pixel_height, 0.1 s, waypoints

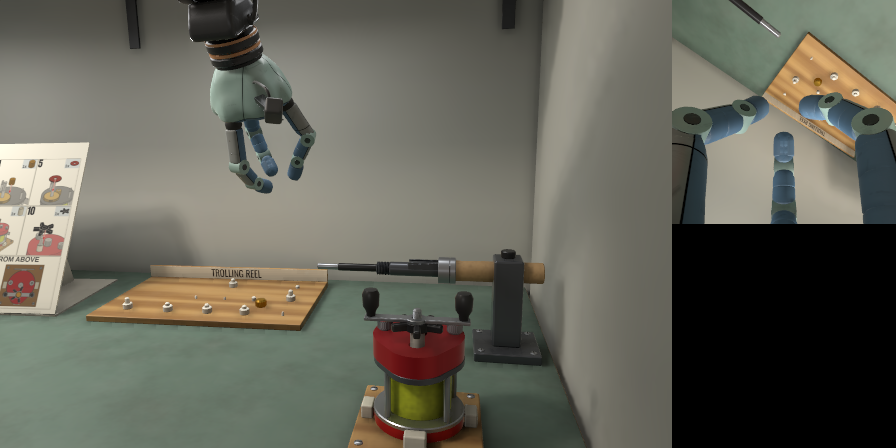R -78 75 706, 19 89 40, -98 14 16, 29, tips 0 -22 146, 19 11 147, -20 11 147. Base. Camera 309, 0 20 98, 100 3 0

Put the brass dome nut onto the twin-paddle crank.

R268194200488516517499t500500500i499500500m501500500 B500500500
